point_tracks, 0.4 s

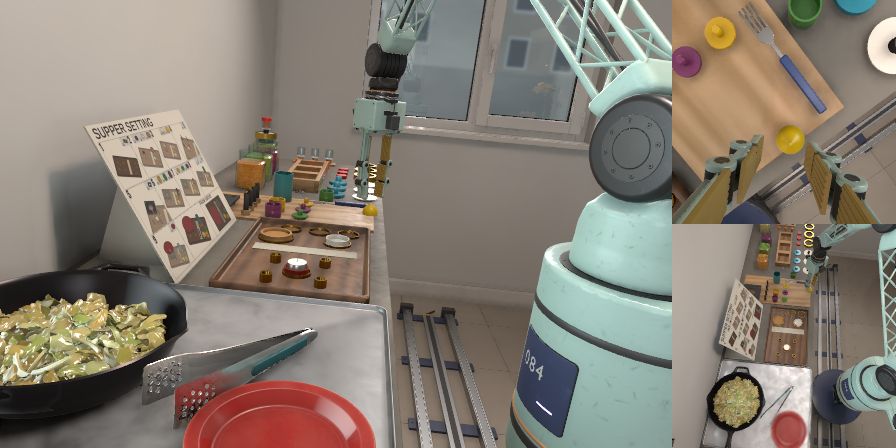R 98 -97 1427, -9 96 26, 75 -11 65, 54. Base. Camera 385, 9 -96 -28
0: (375.3, 144.5, 1.395)
1: (360.8, 188.8, 1.403)
2: (379.8, 187.1, 1.451)
base: (0.000, 0.000, 0.000)

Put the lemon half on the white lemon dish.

0: (375.3, 147.4, 1.403)
1: (361.0, 191.4, 1.413)
2: (379.9, 189.3, 1.461)
